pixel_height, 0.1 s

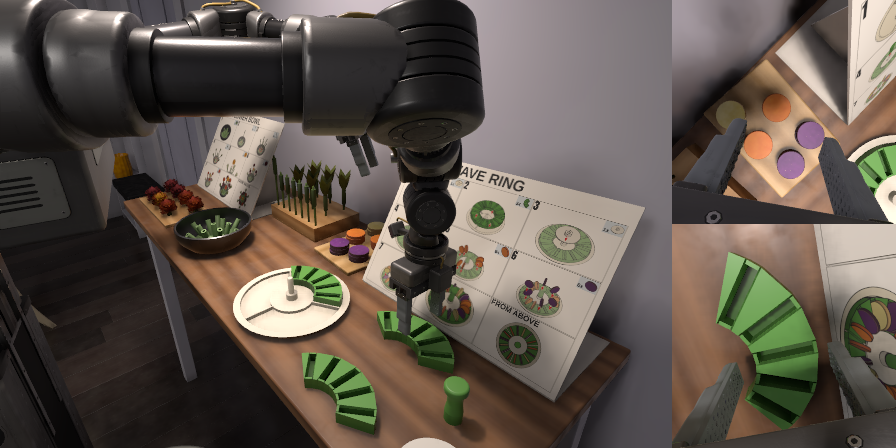R 130 447 561, 0 100 0, 79 0 61, 69. L 64 276 886, 32 94 -12, -35 0 -94, 59. Base. Camera 497, -2 43 90, 100 4 0

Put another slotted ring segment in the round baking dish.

R420322035 L368165221 B500500500
